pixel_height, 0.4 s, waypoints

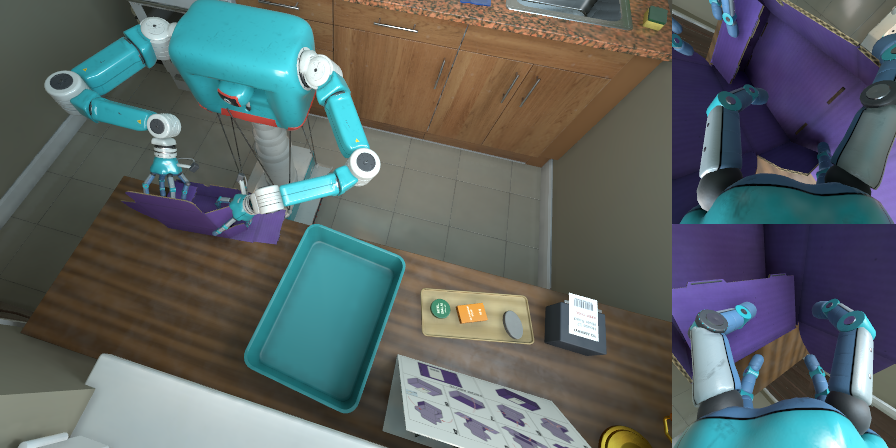R -516 884 492, -13 69 -71, -76 -53 -38, 80, tips 0 -46 123, 47 0 123, 0 47 123, -47 0 123. L -337 921 460, -75 65 15, 30 13 95, 126, tips 0 93 107, 31 0 123, 0 -81 119, -76 0 122. Base. Camera 991, 1 91 41, 100 -1 0

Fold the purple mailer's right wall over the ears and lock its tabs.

R169201064507512494502t500498500i500500500m500500500r500500500 L227211062502501502500t500501499i500500500m500501501r493500496 B500500500
